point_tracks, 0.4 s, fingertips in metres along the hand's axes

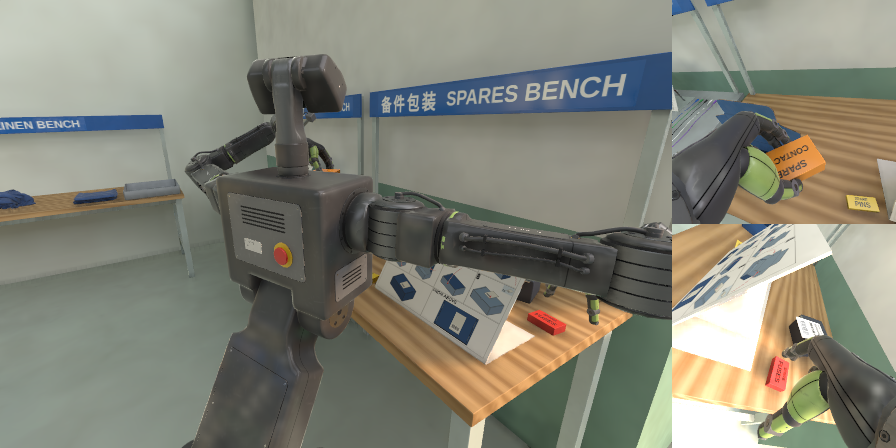R 539 184 753, 1 93 36, -26 -35 90, 96, tips 15 -11 123, 23 100 126, 7 104 126, -10 40 66, -21 39 60. L -35 -190 1171, 44 89 12, -44 33 -84, 45, tips 15 -13 125, 24 -73 126, 6 -72 125, -10 -43 55, -22 -41 51. Base. Camera 543, -3 -95 -31
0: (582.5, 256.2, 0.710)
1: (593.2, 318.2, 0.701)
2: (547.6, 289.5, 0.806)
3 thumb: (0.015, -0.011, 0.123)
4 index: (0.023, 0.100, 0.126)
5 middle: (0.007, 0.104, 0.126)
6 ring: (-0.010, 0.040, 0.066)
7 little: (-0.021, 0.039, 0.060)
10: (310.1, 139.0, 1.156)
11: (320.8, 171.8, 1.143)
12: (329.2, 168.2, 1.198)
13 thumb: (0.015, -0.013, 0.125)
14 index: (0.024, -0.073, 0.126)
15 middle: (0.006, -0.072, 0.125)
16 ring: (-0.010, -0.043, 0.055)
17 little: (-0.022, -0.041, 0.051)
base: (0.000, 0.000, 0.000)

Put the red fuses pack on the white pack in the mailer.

0: (562.2, 255.0, 0.797)
1: (574.3, 309.6, 0.789)
2: (531.2, 286.0, 0.890)
3 thumb: (0.015, -0.010, 0.124)
4 index: (0.024, 0.104, 0.125)
10: (310.1, 139.0, 1.156)
11: (321.8, 171.3, 1.150)
12: (328.3, 168.5, 1.192)
13 thumb: (0.016, -0.032, 0.122)
14 index: (0.023, -0.064, 0.124)
15 middle: (0.006, -0.064, 0.123)
17 little: (-0.021, -0.041, 0.051)
